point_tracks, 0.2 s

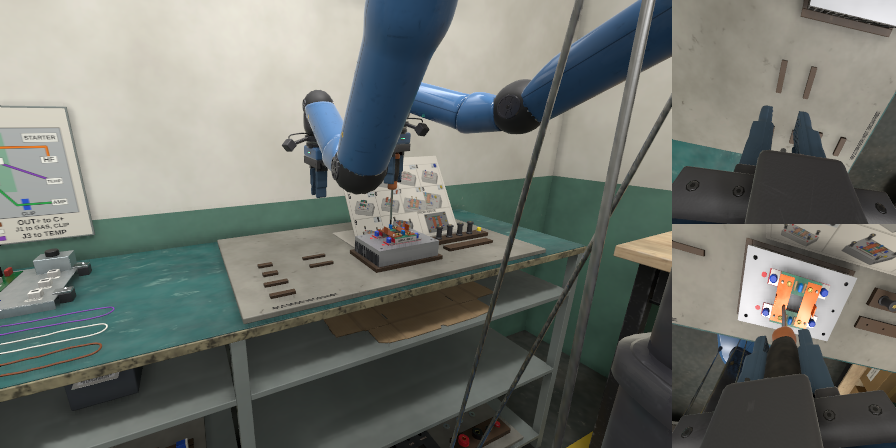R 157 -126 908, 0 96 28, 64 -22 74, 30. L -48 -89 905, -1 94 35, 43 32 -84, 24. Base. Camera 386, -1 -96 -28
0: (393.8, 132.6, 0.874)
1: (387.0, 178.7, 0.890)
2: (396.2, 176.5, 0.926)
10: (317.4, 146.3, 0.863)
11: (320.8, 192.6, 0.886)
12: (314.7, 188.8, 0.923)
base: (0.000, 0.000, 0.000)

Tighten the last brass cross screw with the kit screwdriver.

0: (397.0, 132.9, 0.860)
1: (394.4, 179.7, 0.875)
2: (395.1, 177.5, 0.913)
